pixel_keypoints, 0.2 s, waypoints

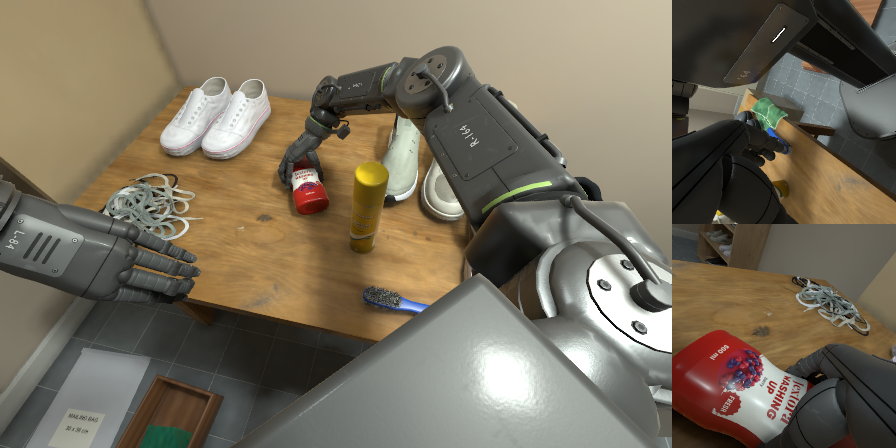R -78 -108 711, 8 76 65, -95 24 -17, 71, tips 14 -2 105, 18 83 106, 3 81 105, -11 81 102, -23 83 89. L -206 49 302, -2 18 98, -90 -42 5, 81, tips 12 11 103, 18 -89 104, 3 -89 105, -10 -90 102, -23 -87 86. Camera 542, 0 -58 -82

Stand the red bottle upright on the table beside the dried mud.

R460364501482428499452438503t499533499i499485503m500489500r500494500l500496502 L183563502t500500500i500500500m500500500r500501500l500500500
